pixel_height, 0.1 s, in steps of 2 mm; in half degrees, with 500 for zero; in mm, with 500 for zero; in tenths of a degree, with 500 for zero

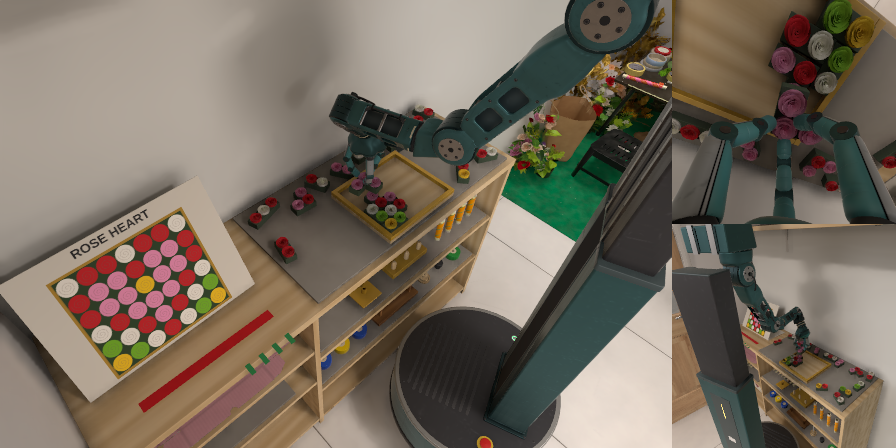R 78 864 926, -1 100 0, -78 -1 -63, 25, tips 0 -19 152, 19 11 152, -18 11 153. Base. Camera 1731, 0 76 65, 100 0 0

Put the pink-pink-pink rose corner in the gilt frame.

R371169431501519499485t500515493i481489490m521487488 B500500500
